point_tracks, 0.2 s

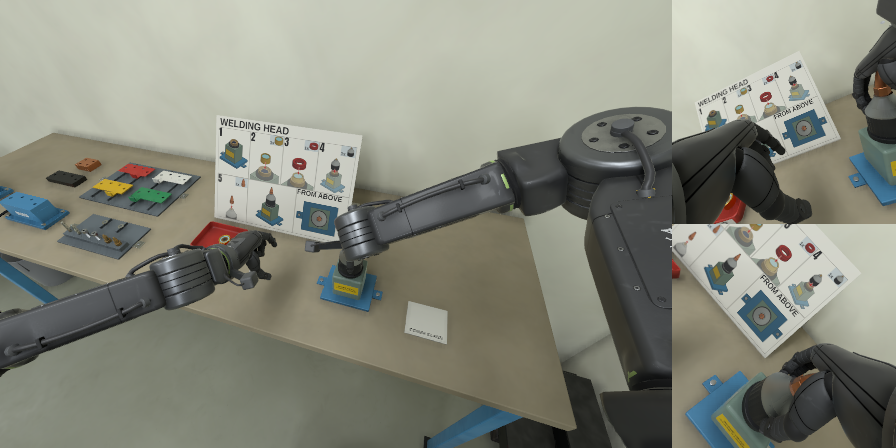R 33 73 603, -1 71 70, 10 -69 71, 45, tips 12 10 104, 20 68 105, 5 68 105, -8 35 48, -18 35 43. L -137 73 575, 34 47 81, -6 88 -48, 39, tips 13 -4 104, 13 -75 105, 6 -36 62, -8 -34 56, -18 -33 50. Base. Head -6 45. Camera 603, 0 -70 -71
0: (353.3, 216.0, 0.519)
1: (349.0, 268.5, 0.580)
2: (350.9, 245.1, 0.626)
3: (0.012, 0.010, 0.104)
4: (0.020, 0.068, 0.105)
5: (0.005, 0.068, 0.105)
6: (-0.008, 0.035, 0.048)
7: (-0.018, 0.035, 0.043)
10: (232.0, 232.5, 0.478)
11: (266.7, 271.7, 0.561)
12: (271.6, 245.1, 0.590)
13: (0.013, -0.004, 0.104)
14: (0.013, -0.075, 0.105)
15: (0.006, -0.036, 0.062)
16: (-0.008, -0.034, 0.056)
17: (-0.018, -0.033, 0.050)
base: (0.000, 0.000, 0.000)
head: (-0.105, 0.787)

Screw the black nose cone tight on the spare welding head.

0: (352.3, 216.1, 0.519)
1: (343.5, 264.1, 0.588)
2: (354.8, 248.4, 0.619)
3: (0.014, 0.028, 0.101)
4: (0.019, 0.058, 0.104)
5: (0.005, 0.058, 0.103)
6: (-0.008, 0.035, 0.047)
10: (231.6, 232.6, 0.478)
11: (266.3, 271.7, 0.561)
12: (271.3, 245.2, 0.590)
16: (-0.008, -0.034, 0.055)
17: (-0.018, -0.033, 0.049)
base: (0.000, 0.000, 0.001)
